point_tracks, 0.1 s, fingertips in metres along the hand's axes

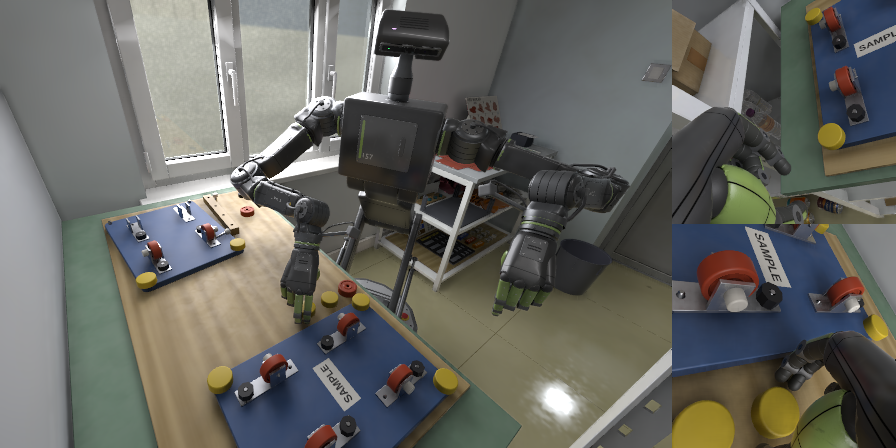R -69 195 712, -8 85 52, -13 51 -85, 56, tips 15 11 125, 23 82 125, 6 82 125, -10 40 66, -21 39 60. L 299 144 558, -8 85 52, 52 -41 75, 14, tips 15 -26 124, 15 -67 125, 6 -43 74, -9 -40 66, -21 -39 59. Base. Camera 565, 8 -85 -52
0: (307.0, 266.3, 0.649)
1: (308.8, 294.6, 0.744)
2: (302.1, 318.6, 0.679)
3 thumb: (0.015, 0.011, 0.125)
4 index: (0.023, 0.082, 0.125)
5 middle: (0.006, 0.082, 0.125)
6 ring: (-0.010, 0.040, 0.066)
7 little: (-0.021, 0.039, 0.060)
10: (523.6, 248.9, 0.496)
11: (498.6, 296.0, 0.571)
12: (496.3, 307.2, 0.545)
13 thumb: (0.015, -0.026, 0.124)
14 index: (0.015, -0.067, 0.125)
15 middle: (0.006, -0.043, 0.074)
16 ring: (-0.009, -0.040, 0.066)
17 little: (-0.021, -0.039, 0.059)
base: (0.000, 0.000, 0.000)

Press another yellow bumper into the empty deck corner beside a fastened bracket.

0: (307.0, 266.1, 0.649)
1: (308.4, 295.9, 0.739)
2: (302.5, 316.8, 0.683)
3 thumb: (0.015, 0.016, 0.125)
4 index: (0.023, 0.077, 0.125)
5 middle: (0.006, 0.077, 0.125)
10: (523.5, 249.0, 0.496)
11: (498.6, 296.0, 0.571)
12: (496.3, 307.3, 0.545)
13 thumb: (0.014, -0.026, 0.124)
14 index: (0.014, -0.068, 0.125)
17 little: (-0.021, -0.039, 0.060)
